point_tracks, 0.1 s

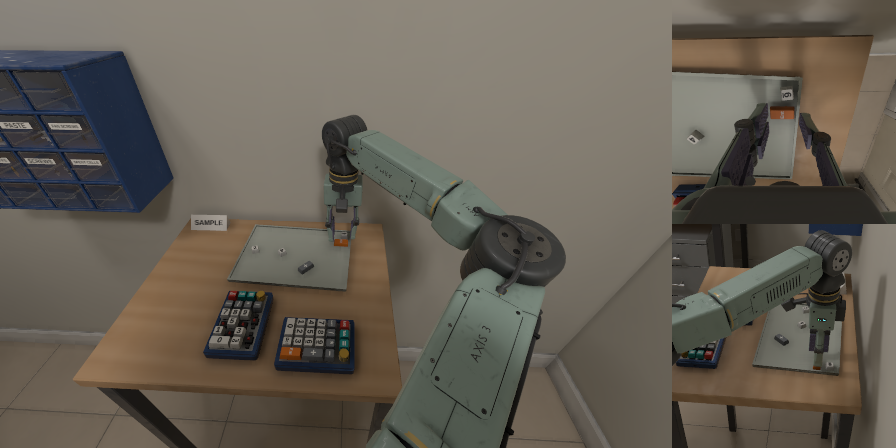R 16 18 720, -1 79 62, 100 5 -5, 40. Base. Camera 510, 0 -78 -62
0: (342.4, 189.0, 0.646)
1: (329.4, 229.6, 0.721)
2: (353.3, 230.8, 0.718)
base: (0.000, 0.000, 0.000)

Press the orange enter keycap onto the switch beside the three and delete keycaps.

0: (341.6, 191.1, 0.648)
1: (329.0, 231.2, 0.725)
2: (352.8, 232.3, 0.721)
